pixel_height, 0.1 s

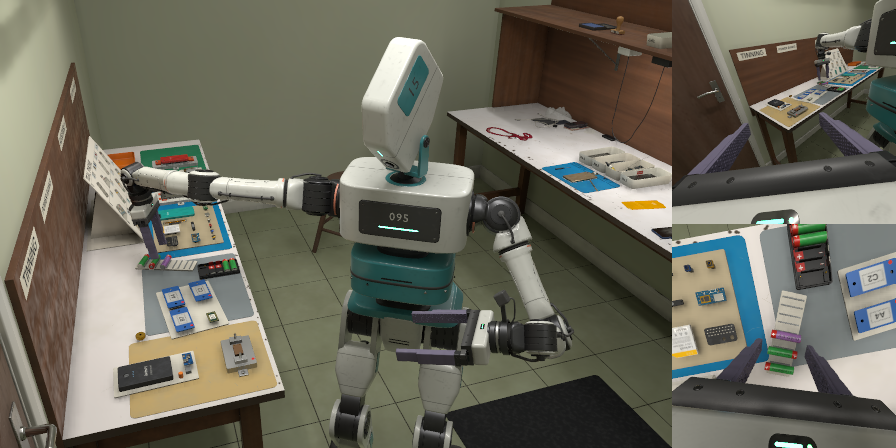R -575 969 1670, 14 99 -1, -2 0 -100, 80. L 151 801 1010, -92 22 32, 34 3 94, 128. Base. Camera 1035, 0 47 88, 100 1 0

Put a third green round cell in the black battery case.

R156250057501506500500 L410334234 B500500500
